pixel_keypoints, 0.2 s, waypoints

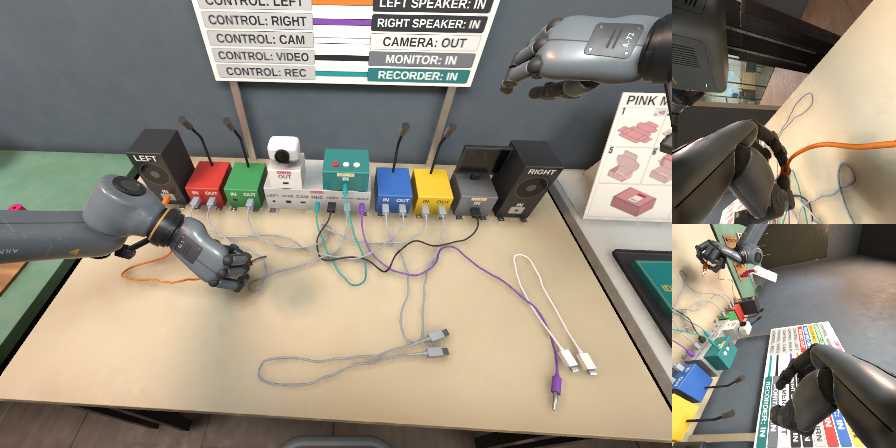R 268 -195 432, 2 -12 99, -93 -37 -3, 11, tips 16 27 123, 25 65 125, 6 44 74, -13 41 67. L -171 79 572, 52 16 84, -61 -62 49, 2, tips 16 -32 108, 25 -55 110, 6 -45 63, -14 -43 57. Base. Head 0 50. Camera 600, 0 -64 -77

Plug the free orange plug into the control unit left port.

R756236500694300500678288500t500500500i500500500m500500500r500500499 L369528510410525525416531535t504487495i499515489m500500501r500501501
